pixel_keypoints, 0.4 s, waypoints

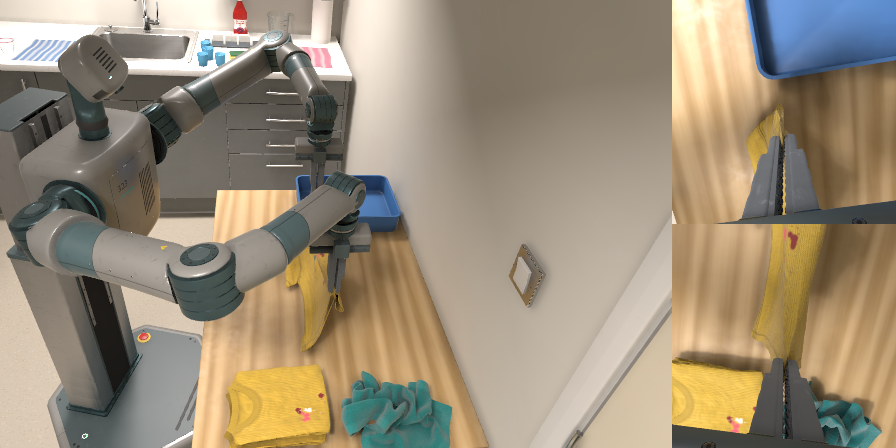R -4 142 1136, -8 79 61, 99 -2 15, 3. L -59 -94 1436, -9 79 61, 99 -1 15, 4. Base. Camera 1798, 8 -79 -61

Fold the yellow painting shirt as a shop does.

R510492461502556464509556463 L488363470488421471483421472
